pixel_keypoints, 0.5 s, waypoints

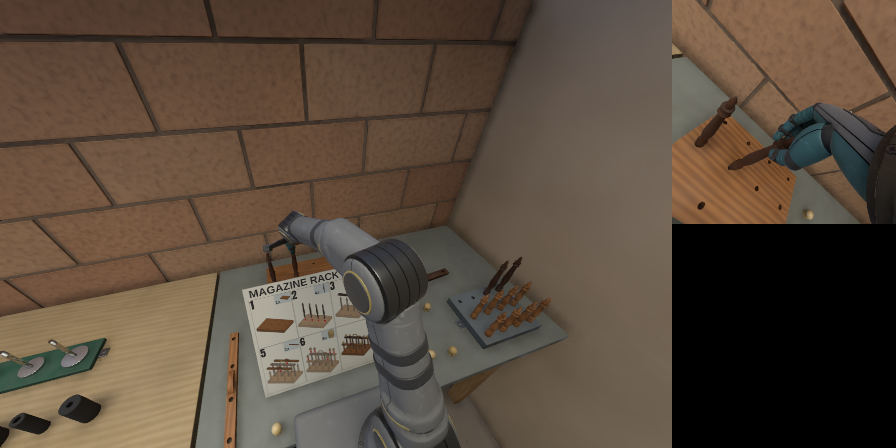R -147 86 748, -2 76 65, -28 -63 73, 11, tips 12 28 104, 20 51 105, 5 52 105. Base. Camera 719, 0 -79 -61

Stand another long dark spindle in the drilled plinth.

R451498505456541510456535499t500506498i499499500m500496498
